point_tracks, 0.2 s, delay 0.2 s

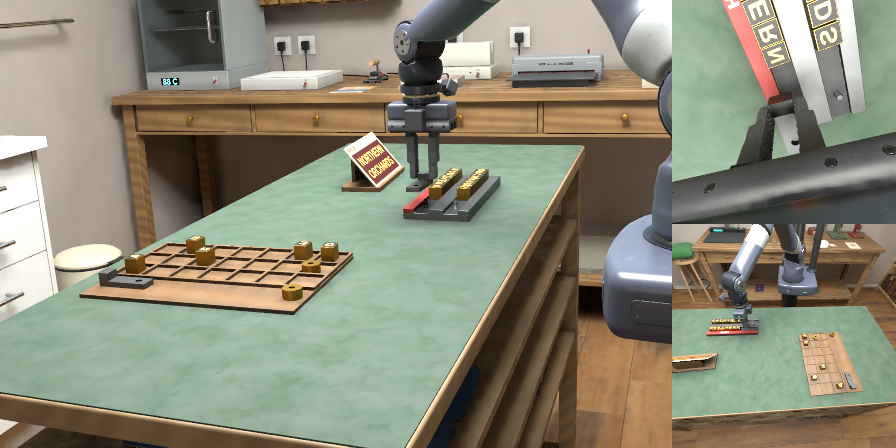R 153 -91 1471, 6 96 26, 91 6 -42, 23. Base. Camera 1243, -6 -96 -26
0: (420.4, 101.5, 1.439)
1: (411.1, 170.1, 1.480)
2: (434.7, 170.8, 1.462)
base: (0.000, 0.000, 0.000)

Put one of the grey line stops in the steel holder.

0: (427.6, 103.4, 1.455)
1: (424.4, 171.5, 1.490)
2: (435.4, 171.8, 1.482)
